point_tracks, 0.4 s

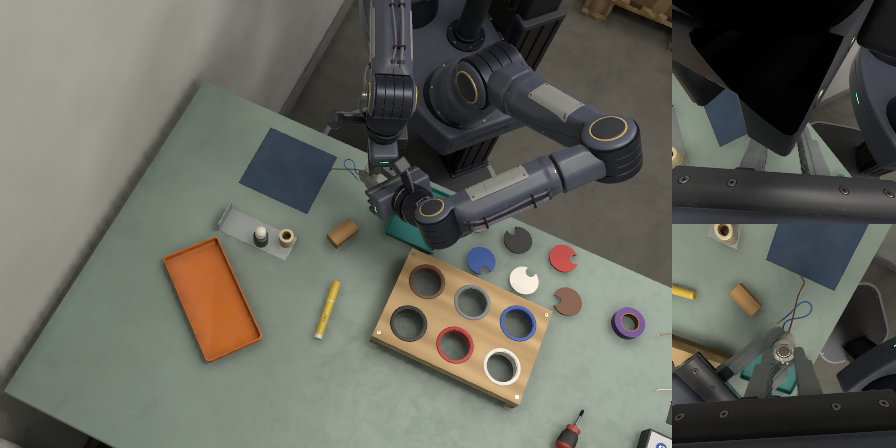R 72 -116 1437, -8 39 92, -5 -92 39, 21. L 71 -99 1471, -46 -44 77, 86 -44 26, 29. Camera 1450, 8 -39 -92
0: (381.9, 128.8, 1.327)
1: (374.1, 170.8, 1.429)
2: (372.6, 151.4, 1.445)
10: (404.9, 197.4, 1.378)
11: (382.7, 166.2, 1.477)
12: (361.0, 177.1, 1.464)

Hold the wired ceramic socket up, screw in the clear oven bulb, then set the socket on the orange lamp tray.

0: (381.6, 128.8, 1.327)
1: (365.9, 167.0, 1.431)
2: (380.3, 155.2, 1.443)
10: (405.0, 197.3, 1.378)
11: (381.6, 166.8, 1.476)
12: (362.5, 176.3, 1.465)
